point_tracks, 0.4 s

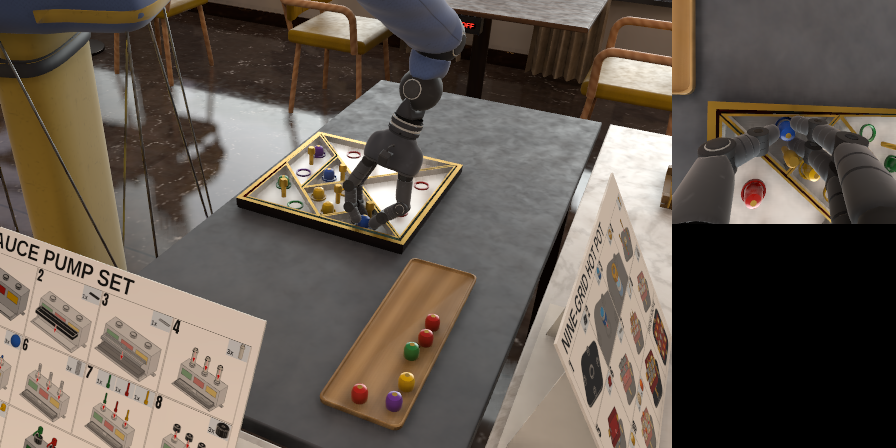R 63 -16 1336, -34 85 41, -85 -46 25, 11, tips 0 -17 176, 15 17 178, -15 16 178. Base. Camera 737, 2 -85 -53
0: (390.3, 159.5, 1.287)
1: (374.5, 218.3, 1.332)
2: (360.5, 211.0, 1.340)
3: (0.000, -0.017, 0.176)
4: (0.015, 0.017, 0.178)
5: (-0.015, 0.016, 0.178)
base: (0.000, 0.000, 0.000)

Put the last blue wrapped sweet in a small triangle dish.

0: (390.0, 159.9, 1.287)
1: (376.2, 219.7, 1.331)
2: (358.3, 210.3, 1.341)
3: (0.000, -0.022, 0.177)
4: (0.015, 0.022, 0.179)
5: (-0.015, 0.021, 0.178)
